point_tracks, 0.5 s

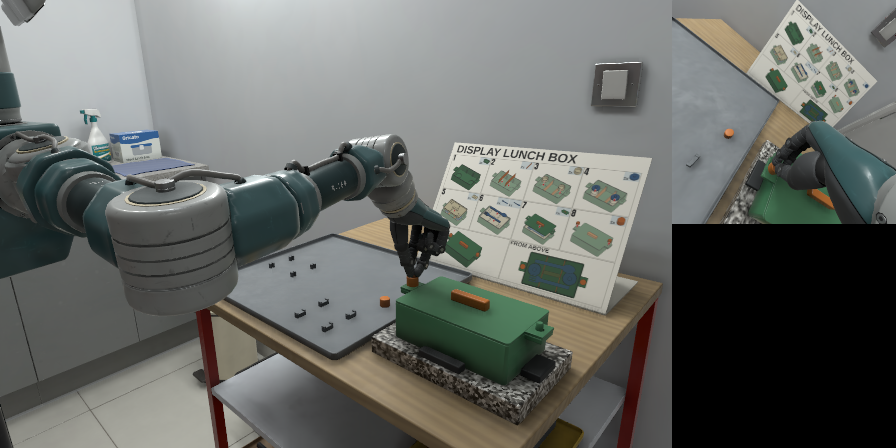R 126 73 782, 4 95 31, 72 -24 65, 0, tips 15 44 124, 24 50 125, 6 50 124, -10 42 57, -22 41 52. Base. Camera 434, -4 -95 -30
0: (412.1, 196.9, 0.745)
1: (407.5, 269.2, 0.775)
2: (414.9, 265.6, 0.788)
3: (0.015, 0.044, 0.124)
4: (0.024, 0.050, 0.125)
5: (0.006, 0.050, 0.124)
6: (-0.010, 0.042, 0.057)
7: (-0.022, 0.041, 0.052)
base: (0.000, 0.000, 0.000)

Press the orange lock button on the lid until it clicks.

0: (412.1, 194.8, 0.744)
1: (407.8, 267.1, 0.775)
2: (415.3, 263.4, 0.788)
3: (0.016, 0.053, 0.119)
4: (0.022, 0.045, 0.123)
5: (0.005, 0.048, 0.122)
6: (-0.011, 0.043, 0.056)
7: (-0.021, 0.042, 0.051)
base: (0.000, 0.000, -0.002)
